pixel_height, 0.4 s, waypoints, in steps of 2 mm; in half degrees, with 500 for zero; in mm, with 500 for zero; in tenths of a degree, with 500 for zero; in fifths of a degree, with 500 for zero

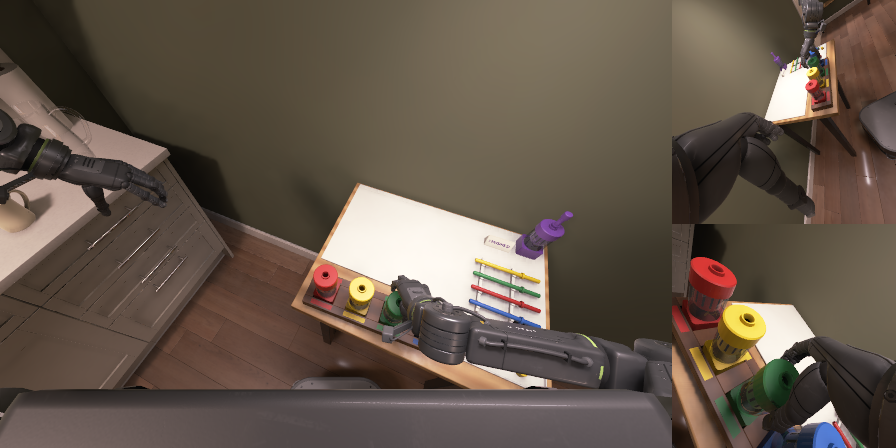R 147 592 188, -1 100 1, -2 -1 100, 66, tips 7 -1 104, 22 76 105, 7 79 105, -8 35 48, -18 34 43. L -390 390 312, -1 100 0, -97 -1 -26, 81, tips 13 10 103, 18 -89 104, 3 -90 105, -11 -90 102, -24 -88 86. Base. Head 0 55. Camera 1558, 0 82 57, 100 0 0

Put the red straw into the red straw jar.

R401299497500501500515t505491500i499512500m498509500r500500504l500499506 L133206584 B500500500
